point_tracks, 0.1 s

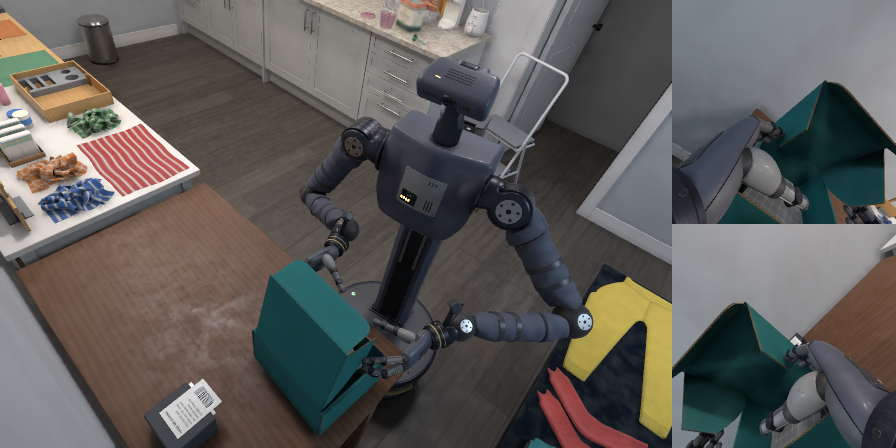R -41 168 1026, 14 81 -57, -98 4 -19, 96, tips 15 -10 124, 21 99 126, 4 103 125, -13 104 121, -27 101 104. L 86 278 936, -96 -16 21, 26 -67 69, 95, tips 16 10 124, 21 -97 127, 4 -103 125, -12 -104 122, -27 -100 105. Base. Camera 1057, 11 -70 -71
0: (313.9, 249.0, 1.095)
1: (341.2, 287.0, 1.037)
2: (296.5, 290.1, 1.015)
3: (0.015, -0.010, 0.124)
4: (0.021, 0.099, 0.126)
5: (0.004, 0.103, 0.125)
6: (-0.013, 0.104, 0.121)
7: (-0.027, 0.101, 0.104)
10: (423.8, 353.5, 0.911)
11: (376.6, 321.2, 0.976)
12: (366.8, 364.3, 0.896)
13: (0.016, 0.010, 0.124)
14: (0.021, -0.097, 0.127)
15: (0.004, -0.103, 0.125)
16: (-0.012, -0.104, 0.122)
17: (-0.027, -0.100, 0.105)
base: (0.000, 0.000, 0.000)

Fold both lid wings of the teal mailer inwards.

0: (313.7, 249.5, 1.095)
1: (340.8, 287.6, 1.037)
2: (296.4, 290.7, 1.015)
3: (0.015, -0.011, 0.124)
4: (0.021, 0.097, 0.127)
6: (-0.013, 0.103, 0.122)
7: (-0.028, 0.102, 0.104)
10: (423.6, 353.5, 0.911)
11: (376.5, 321.2, 0.976)
12: (366.7, 364.3, 0.897)
13: (0.015, 0.010, 0.123)
14: (0.021, -0.097, 0.126)
17: (-0.028, -0.103, 0.103)
base: (0.000, 0.000, -0.001)
